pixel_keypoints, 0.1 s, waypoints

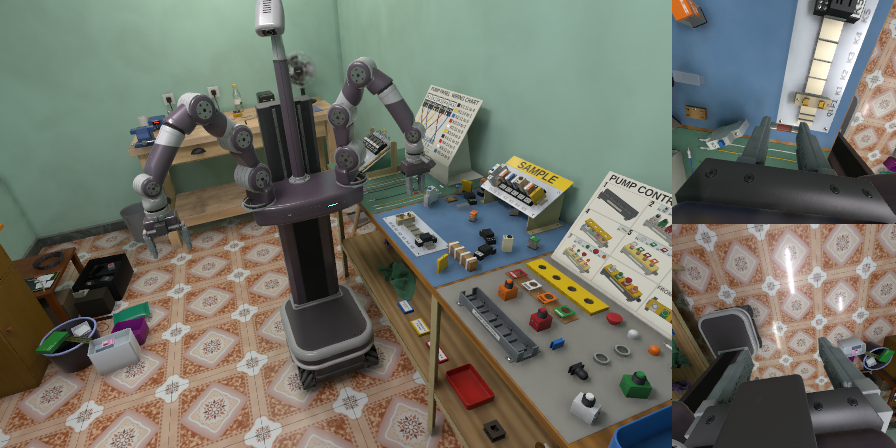R -523 81 1223, 10 86 51, -94 24 -22, 94. L 301 -128 1450, 12 85 51, -95 25 -20, 37. Base. Camera 776, -10 -86 -51

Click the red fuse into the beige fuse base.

R324488500 L567427493562473494574469493 B499500500
